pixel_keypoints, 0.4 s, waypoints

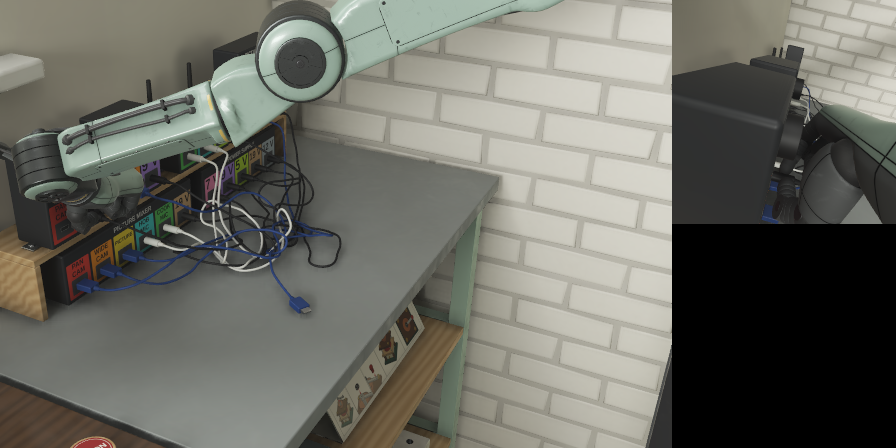R -364 -9 1261, -27 60 75, 54 -55 64, 0, tips 18 43 129, 24 67 133, 8 54 76, -14 51 68. Base. Camera 707, 2 -89 -46

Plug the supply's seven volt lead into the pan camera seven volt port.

R273415497262498496273484499t501494500i499507499m500500502r500500501 B500500500
